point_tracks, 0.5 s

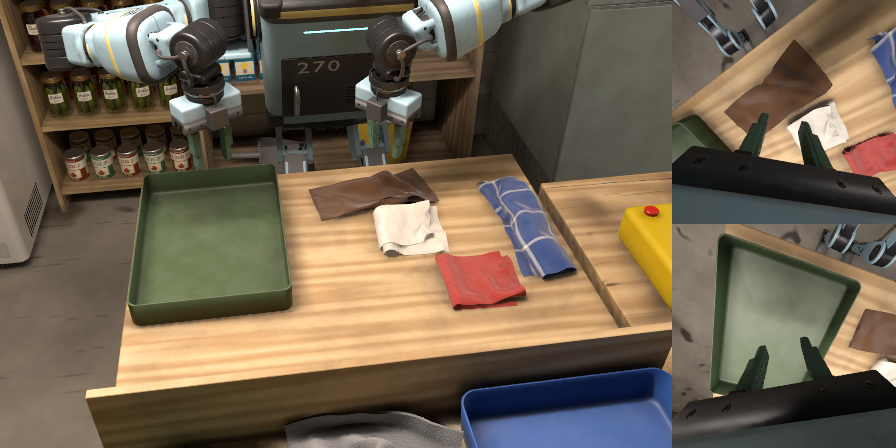R -217 -118 1248, 0 79 62, 79 -38 48, 45. L 92 -146 1315, 0 74 67, 80 40 -45, 42. Base. Camera 832, -1 -78 -62
0: (204.0, 94.7, 1.174)
1: (195.3, 162.0, 1.233)
2: (227.5, 149.8, 1.264)
10: (387.5, 88.0, 1.235)
11: (398.6, 150.3, 1.301)
12: (370.8, 138.5, 1.329)
base: (0.000, 0.000, 0.000)

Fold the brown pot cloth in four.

10: (361.5, 97.0, 1.248)
11: (377.6, 156.8, 1.316)
12: (344.6, 150.1, 1.334)
